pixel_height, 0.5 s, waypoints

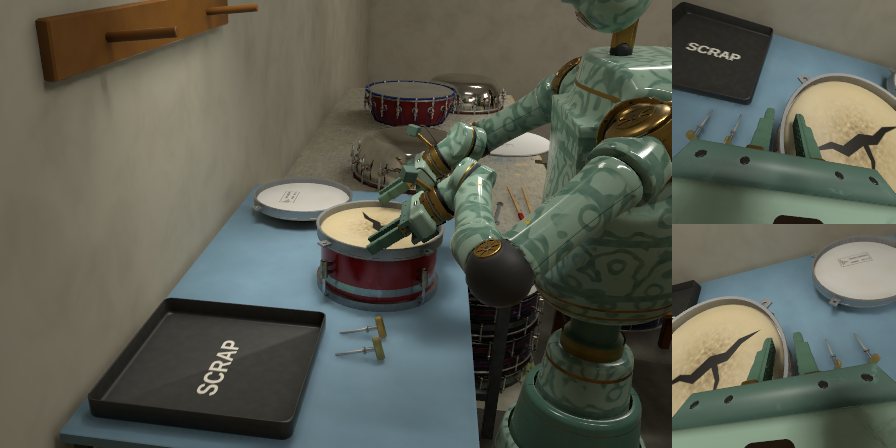R 119 501 1356, -78 62 10, 13 -1 99, 27. L 83 503 1104, -78 62 11, 14 -1 99, 27. Base. Camera 649, 1 39 92, 100 -2 0

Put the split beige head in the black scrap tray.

R383198140500500500500 L373246139500500500500 B500500500
